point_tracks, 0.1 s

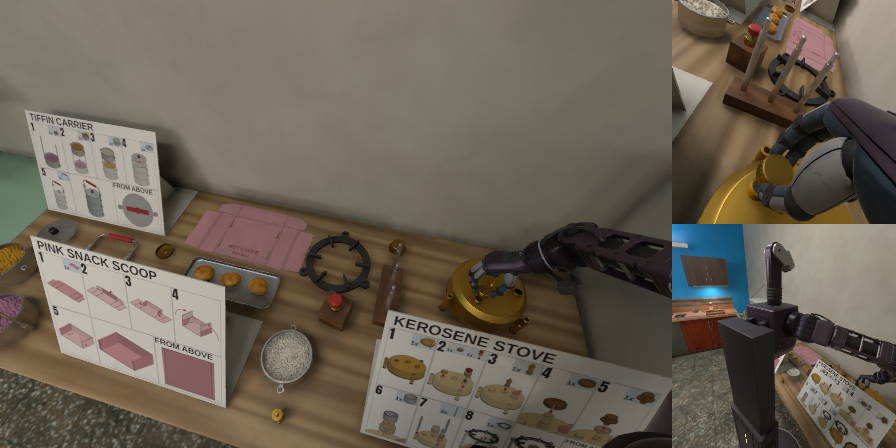R 325 143 680, -11 77 62, -89 -36 29, 22, tips 13 23 104, 20 58 105, 5 58 105, -8 35 48, -18 34 44. Base. Camera 757, 0 -62 -78
0: (510.2, 249.2, 0.605)
1: (494.8, 293.2, 0.674)
2: (474.9, 285.0, 0.686)
3: (0.013, 0.023, 0.104)
4: (0.020, 0.058, 0.105)
5: (0.005, 0.058, 0.105)
6: (-0.008, 0.035, 0.048)
7: (-0.018, 0.034, 0.044)
base: (0.000, 0.000, 0.000)

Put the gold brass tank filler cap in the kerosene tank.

0: (510.2, 249.0, 0.605)
1: (491.3, 291.6, 0.676)
2: (478.4, 286.2, 0.684)
3: (0.014, 0.029, 0.103)
4: (0.020, 0.056, 0.105)
5: (0.005, 0.054, 0.104)
6: (-0.008, 0.036, 0.048)
7: (-0.018, 0.034, 0.045)
